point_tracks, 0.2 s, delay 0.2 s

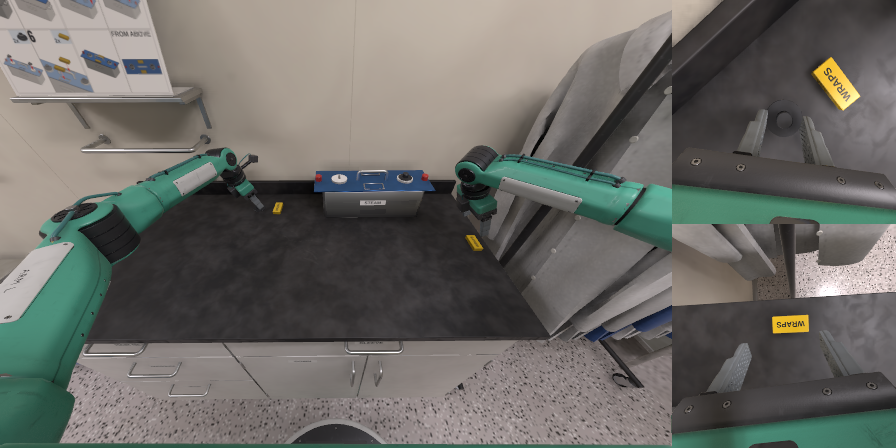R 419 -7 675, 39 65 66, 13 67 -73, 81. L -303 -82 858, 26 56 79, 64 52 -57, 39. Base. Head 0 41. Camera 536, 0 -75 -66
0: (474.6, 191.3, 0.597)
1: (464.7, 210.2, 0.712)
2: (484.2, 232.4, 0.638)
10: (237.1, 179.5, 0.763)
11: (259.4, 205.3, 0.841)
12: (252.7, 198.2, 0.875)
base: (0.000, 0.000, 0.000)
head: (0.002, 0.720)

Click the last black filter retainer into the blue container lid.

0: (472.3, 202.2, 0.621)
1: (465.9, 220.1, 0.732)
2: (480.7, 242.8, 0.658)
10: (237.7, 181.0, 0.767)
11: (259.9, 206.5, 0.845)
12: (253.2, 199.4, 0.878)
